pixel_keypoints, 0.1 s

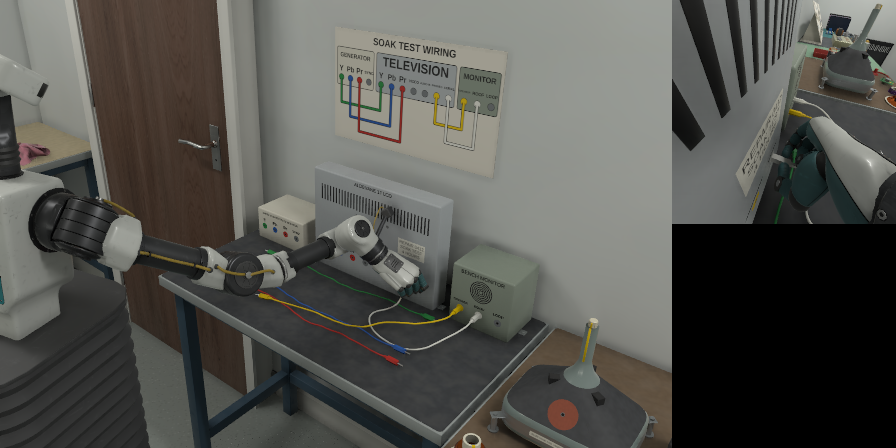R 195 164 1619, 33 63 70, 73 29 -61, 1, tips 16 35 107, 18 57 109, 7 45 62, -10 43 55, -22 42 51. Base. Camera 1703, 0 -90 -44

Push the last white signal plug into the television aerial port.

R564554500572593501580599498t500493501i500507499m500500502r500499502l500499502 B500500500
